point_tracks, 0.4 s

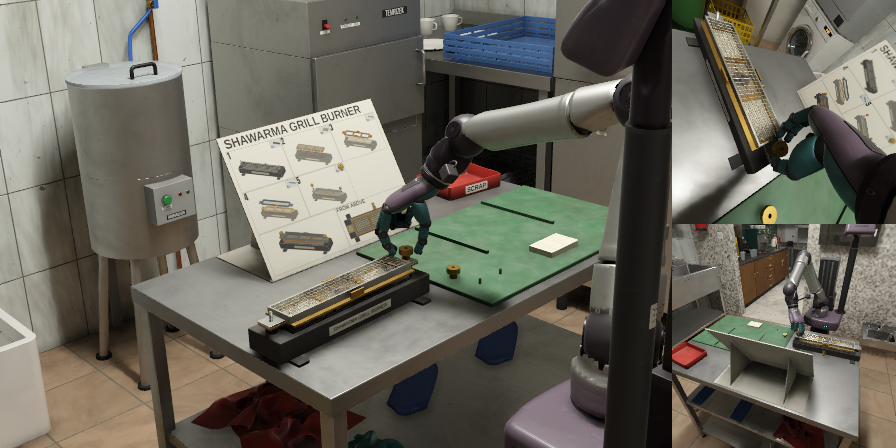R 128 43 1707, 6 93 35, -99 0 16, 31, tips 15 24 125, 24 70 125, 6 70 125, -10 40 65, -21 39 60. Base. Camera 751, -5 -93 -36
0: (402.2, 184.5, 1.665)
1: (418.1, 246.3, 1.703)
2: (390.4, 246.2, 1.711)
3: (0.015, 0.024, 0.125)
4: (0.024, 0.070, 0.125)
5: (0.006, 0.070, 0.125)
6: (-0.010, 0.040, 0.065)
7: (-0.021, 0.039, 0.060)
base: (0.000, 0.000, 0.000)

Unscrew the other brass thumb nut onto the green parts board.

0: (403.7, 184.9, 1.664)
1: (413.6, 250.5, 1.687)
2: (396.2, 242.5, 1.726)
4: (0.024, 0.070, 0.126)
5: (0.006, 0.069, 0.125)
6: (-0.010, 0.040, 0.066)
